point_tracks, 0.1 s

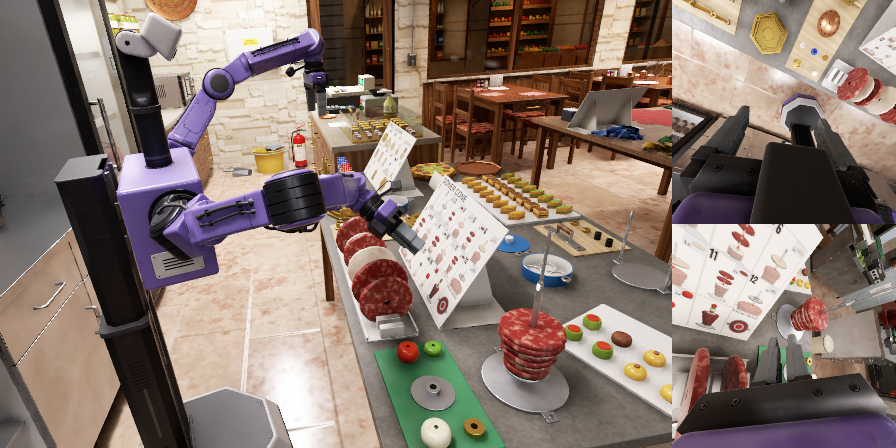R 190 52 972, 75 65 -12, 23 -43 -88, 13. L -67 -398 1431, 6 91 42, 39 37 -85, 94. Base. Camera 693, -6 -91 -42
0: (376.8, 212.1, 0.987)
1: (412.8, 247.6, 0.987)
2: (418.4, 242.3, 0.958)
10: (312.8, 71.9, 1.381)
11: (321.5, 110.7, 1.383)
12: (310.1, 106.4, 1.479)
base: (0.000, 0.000, 0.000)

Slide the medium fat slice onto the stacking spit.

0: (363.6, 199.6, 1.029)
1: (393.4, 236.5, 1.043)
2: (398.5, 233.7, 1.013)
10: (312.8, 71.9, 1.381)
11: (321.4, 110.7, 1.383)
12: (310.1, 106.4, 1.479)
